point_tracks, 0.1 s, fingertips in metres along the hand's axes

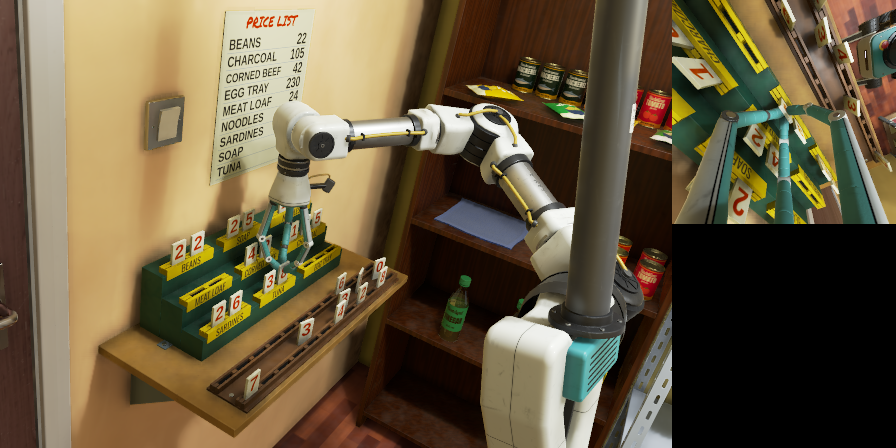R -109 84 1234, -14 89 43, -4 42 -90, 1, tips 0 -6 198, 10 4 199, -4 2 199. Base. Camera 711, 17 -89 -43
0: (287.0, 210.6, 1.183)
1: (281.3, 262.3, 1.243)
2: (280.0, 267.4, 1.224)
3 thumb: (0.000, -0.006, 0.198)
4 index: (0.010, 0.004, 0.199)
5 middle: (-0.004, 0.002, 0.199)
base: (0.000, 0.000, 0.000)

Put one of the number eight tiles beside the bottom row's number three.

0: (286.9, 210.5, 1.183)
1: (281.3, 261.5, 1.246)
2: (279.7, 268.0, 1.222)
3 thumb: (0.000, 0.006, 0.194)
4 index: (-0.009, -0.005, 0.191)
5 middle: (0.011, -0.007, 0.191)
